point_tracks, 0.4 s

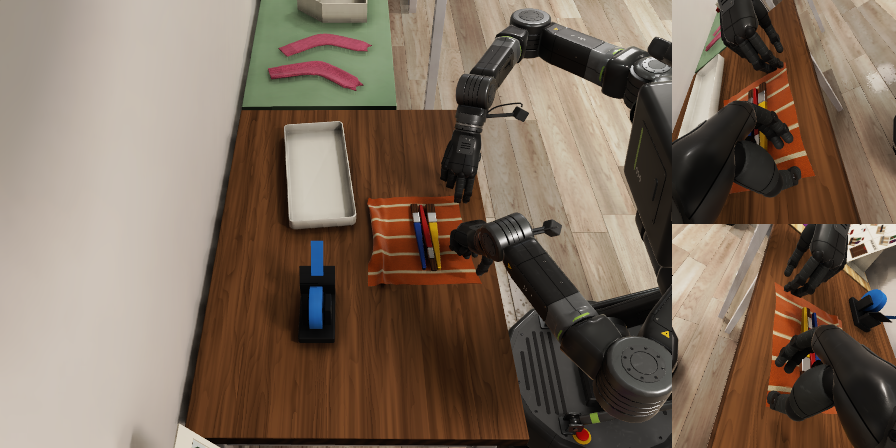R 288 -76 1465, 1 67 74, -27 71 -64, 31, tips 15 24 125, 23 70 125, 6 70 125, -10 40 66, -21 39 59. L 285 76 1327, 2 67 74, 24 71 -66, 31, tips 15 -24 125, 24 -69 125, 6 -70 125, -10 -40 66, -22 -39 60. Base. Camera 1078, -1 -68 -74
0: (470.2, 149.2, 1.376)
1: (464.3, 181.8, 1.482)
2: (461.0, 197.2, 1.449)
3: (0.015, 0.024, 0.125)
4: (0.023, 0.070, 0.125)
5: (0.006, 0.070, 0.125)
6: (-0.010, 0.040, 0.066)
7: (-0.021, 0.039, 0.059)
10: (483.5, 220.5, 1.239)
11: (479.3, 269.6, 1.311)
12: (469.8, 251.0, 1.344)
13: (0.015, -0.024, 0.125)
14: (0.024, -0.069, 0.125)
15: (0.006, -0.070, 0.125)
16: (-0.010, -0.040, 0.066)
17: (-0.022, -0.039, 0.060)
base: (0.000, 0.000, 0.000)

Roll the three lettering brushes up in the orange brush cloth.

0: (460.8, 160.1, 1.400)
1: (455.1, 192.7, 1.503)
2: (453.3, 206.1, 1.474)
3: (0.015, 0.029, 0.125)
4: (0.023, 0.066, 0.125)
5: (0.006, 0.066, 0.125)
10: (481.3, 229.6, 1.264)
11: (477.1, 276.1, 1.338)
12: (467.7, 260.4, 1.367)
13: (0.015, -0.029, 0.125)
14: (0.024, -0.065, 0.125)
15: (0.006, -0.066, 0.125)
16: (-0.010, -0.041, 0.066)
17: (-0.021, -0.039, 0.060)
